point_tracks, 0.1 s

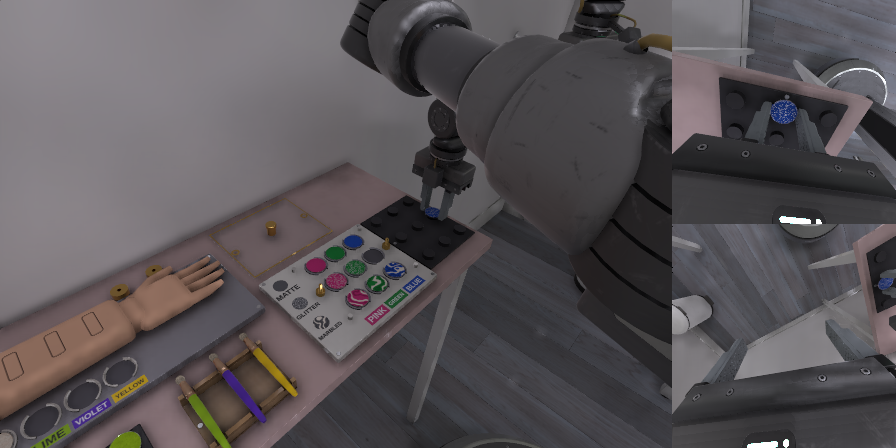R 466 -258 800, -2 78 63, -89 27 -37, 110. L 208 -32 833, -2 78 63, 69 47 -55, 36. Base. Camera 521, 2 -78 -63
0: (589.5, 32.0, 0.725)
1: (585.2, 91.3, 0.824)
2: (541.8, 100.9, 0.776)
10: (444.4, 157.8, 0.757)
11: (444.3, 213.7, 0.818)
12: (422.5, 202.0, 0.848)
base: (0.000, 0.000, 0.000)

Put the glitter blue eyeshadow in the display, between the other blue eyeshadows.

0: (589.4, 32.0, 0.725)
1: (585.2, 91.2, 0.824)
2: (541.7, 100.9, 0.776)
10: (444.4, 153.7, 0.750)
11: (443.6, 210.1, 0.811)
12: (422.8, 199.1, 0.840)
